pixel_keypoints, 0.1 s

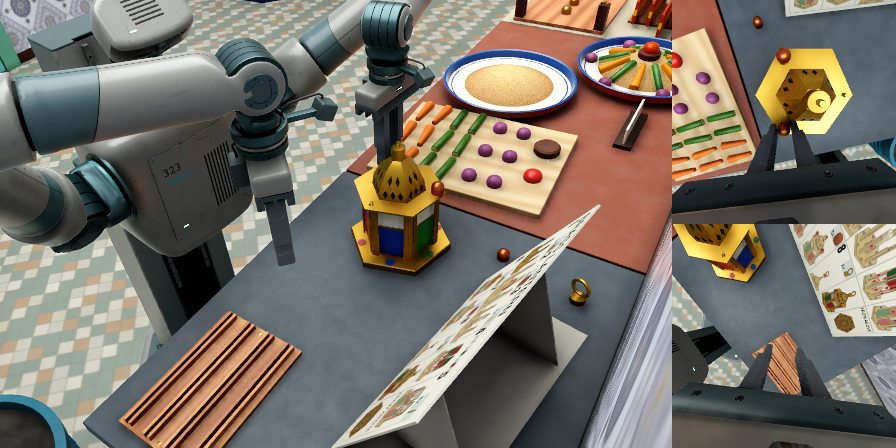R -76 28 805, 8 74 67, 23 64 -73, 42. L 102 -130 1087, 8 74 67, -64 55 -53, 25. Base. Camera 794, -8 -74 -67

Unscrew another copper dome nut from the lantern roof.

R433428500443507500450550500 L551315500538403506564392494 B500500500
